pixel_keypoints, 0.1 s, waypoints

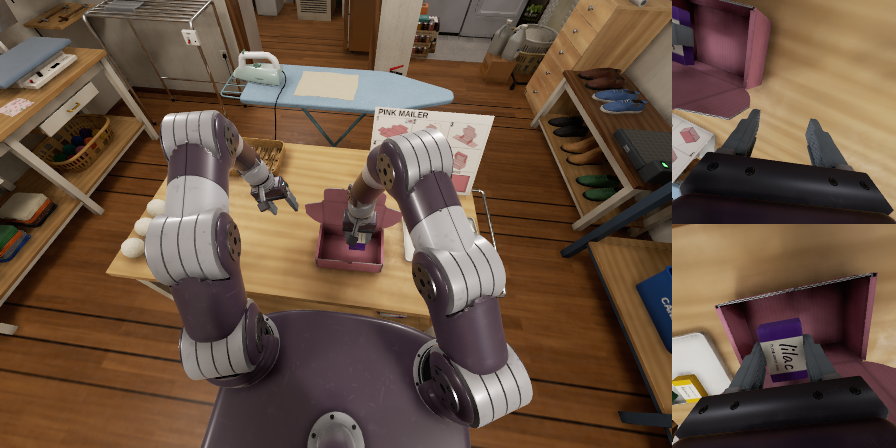R 69 45 845, 1 54 84, -99 -8 7, 51. L -166 -52 855, 30 50 81, -95 14 26, 65. Base. Camera 845, 0 -54 -84

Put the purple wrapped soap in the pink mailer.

R503485503513518504494516502 L429440500 B500500500
